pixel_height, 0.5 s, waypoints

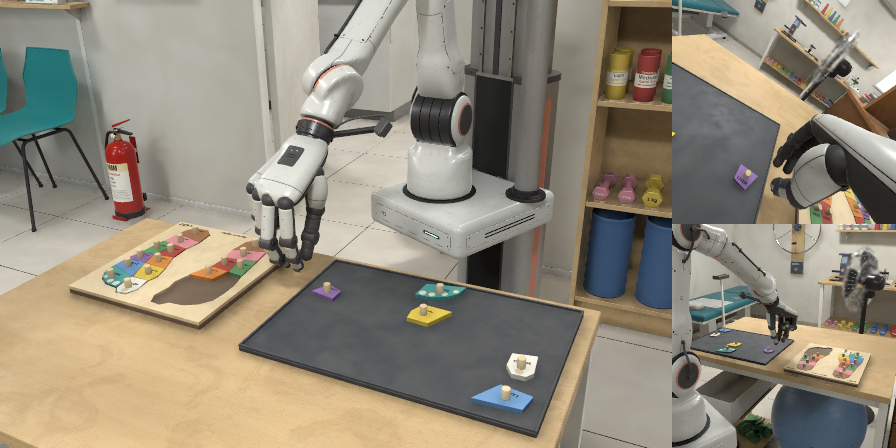R -82 509 1032, -1 100 -1, -61 -1 -80, 16, tips 21 47 177, 34 85 178, 9 85 178, -14 57 94, -30 55 84. Camera 588, -2 40 91, 100 4 0

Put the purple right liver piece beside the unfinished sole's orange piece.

R326266061500511499501t500500500m500500500r500500500l500500500
